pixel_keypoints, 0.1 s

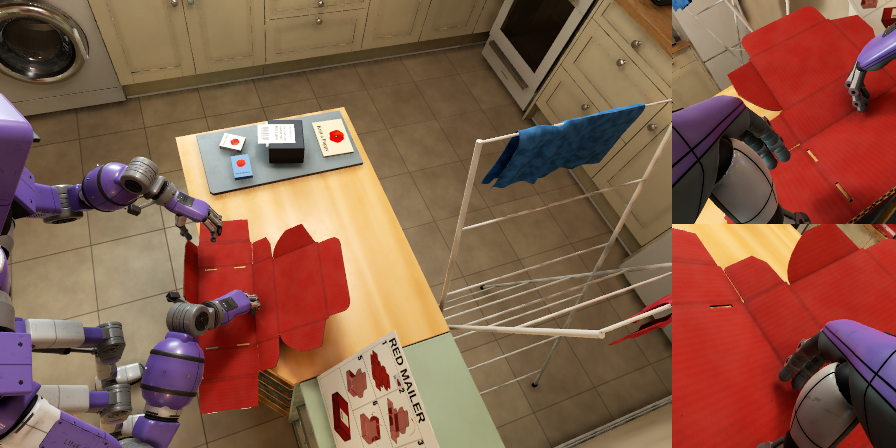R -263 232 1185, -9 49 87, 75 -54 38, 62, tips 15 8 124, 21 85 125, 4 86 125, -13 86 122. L -359 33 1210, 3 70 71, -100 -1 5, 52, tips 15 -14 124, 21 -80 125, 4 -81 125, -12 -82 122. Base. Camera 1986, 11 -50 -86

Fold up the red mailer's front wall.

R394607500385647499413616501t499499501i500501499m500501499r500500500 L343494458345538467369539467t501489499i500506499m500503500r500503500
